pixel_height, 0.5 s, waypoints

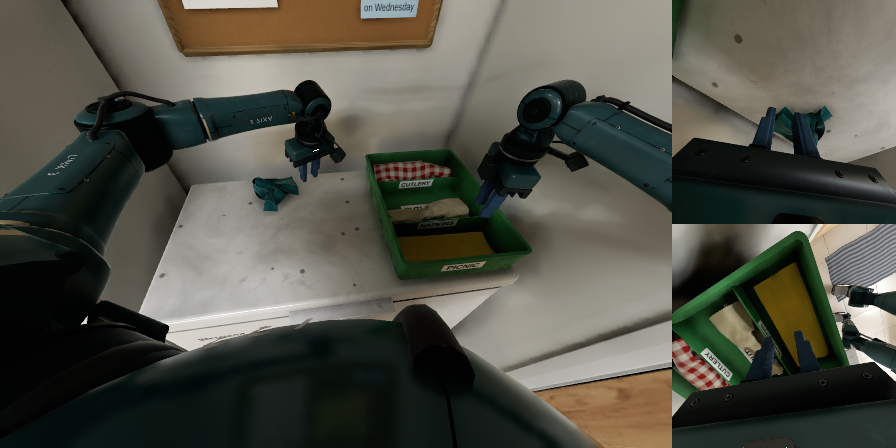R 322 355 362, 1 100 0, -14 0 -99, 30. L -74 391 520, -13 97 20, -81 1 -58, 24. Base. Camera 510, 0 75 66, 100 0 0

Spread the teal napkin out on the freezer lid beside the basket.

R483205155 L280168083511542507497 B500500500
